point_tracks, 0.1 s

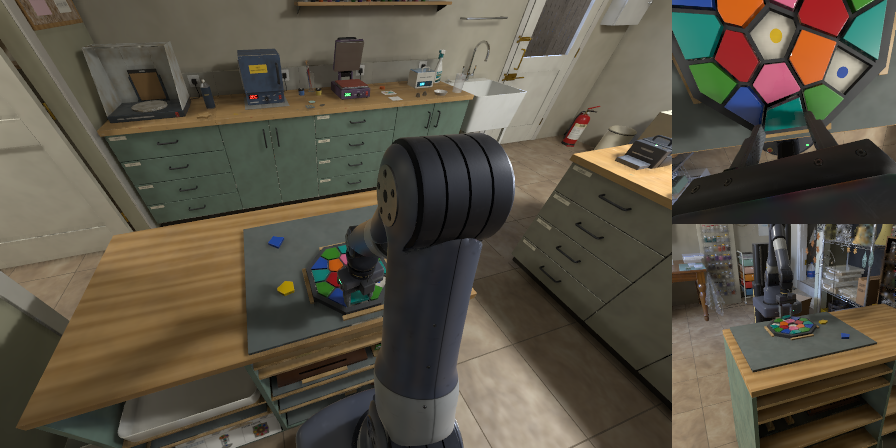R 63 203 714, 1 74 67, 91 -28 31, 58. Base. Camera 1532, 0 -75 -66
0: (360.0, 268.9, 0.634)
1: (344.9, 301.2, 0.702)
2: (369.7, 290.8, 0.726)
base: (0.000, 0.000, 0.000)

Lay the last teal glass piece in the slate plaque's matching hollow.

0: (359.8, 270.1, 0.638)
1: (345.2, 301.9, 0.706)
2: (368.9, 292.1, 0.729)
